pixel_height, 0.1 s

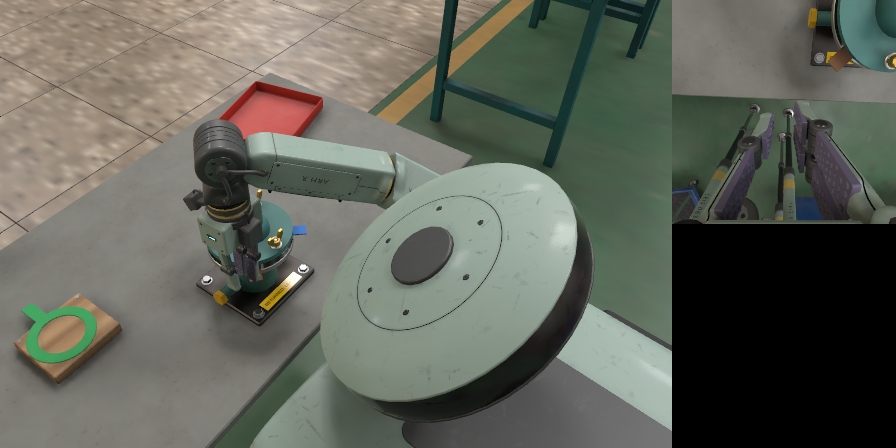R -156 752 633, 0 100 -1, 56 1 83, 20. Base. Camera 1004, 0 71 70, 100 0 0

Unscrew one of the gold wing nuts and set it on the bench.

R247254255501552499500 B500500500
